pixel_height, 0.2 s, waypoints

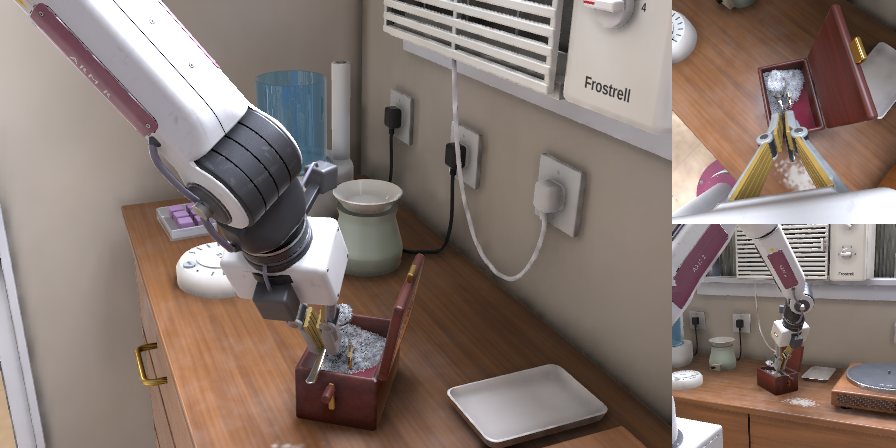R -15 430 699, 21 85 49, 95 -7 -29, 6. Camera 527, 0 40 92, 100 0 0

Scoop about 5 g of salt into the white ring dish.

R322336097500500500498
